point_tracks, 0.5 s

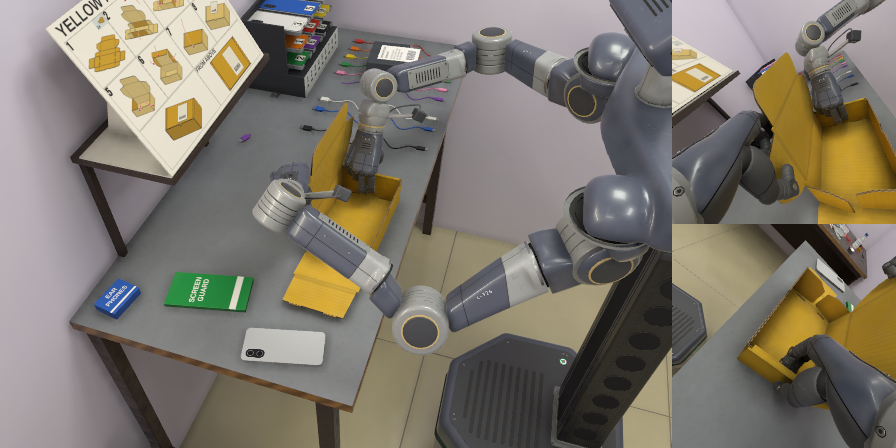R 82 -93 1425, 5 57 82, -31 79 -53, 4, tips 16 39 124, 23 58 124, 6 58 122, -10 43 54, -22 41 51. L -57 -51 1208, 14 40 91, 8 91 -41, 17, tips 17 -24 106, 17 -70 108, 7 -43 73, -10 -40 65, -22 -39 59. Base. Camera 1005, -2 -69 -73
0: (369.5, 149.5, 1.327)
1: (371.1, 179.9, 1.432)
2: (368.2, 187.5, 1.419)
3: (0.016, 0.039, 0.124)
4: (0.023, 0.058, 0.124)
5: (0.006, 0.058, 0.122)
6: (-0.010, 0.043, 0.054)
7: (-0.022, 0.041, 0.051)
10: (294.6, 169.0, 1.099)
11: (307.2, 205.9, 1.200)
12: (306.1, 189.4, 1.215)
13: (0.017, -0.024, 0.106)
14: (0.017, -0.070, 0.108)
15: (0.007, -0.043, 0.073)
16: (-0.010, -0.040, 0.065)
17: (-0.022, -0.039, 0.059)
base: (0.000, 0.000, 0.000)

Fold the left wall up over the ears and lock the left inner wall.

0: (369.0, 151.7, 1.334)
1: (371.1, 182.5, 1.437)
2: (368.8, 188.8, 1.427)
3: (0.018, 0.068, 0.110)
4: (0.022, 0.050, 0.121)
5: (0.006, 0.051, 0.119)
6: (-0.011, 0.044, 0.056)
7: (-0.021, 0.041, 0.051)
10: (290.9, 168.6, 1.102)
11: (306.9, 204.8, 1.202)
12: (303.1, 188.8, 1.218)
13: (0.016, -0.025, 0.106)
15: (0.007, -0.043, 0.074)
16: (-0.010, -0.040, 0.066)
17: (-0.021, -0.039, 0.060)
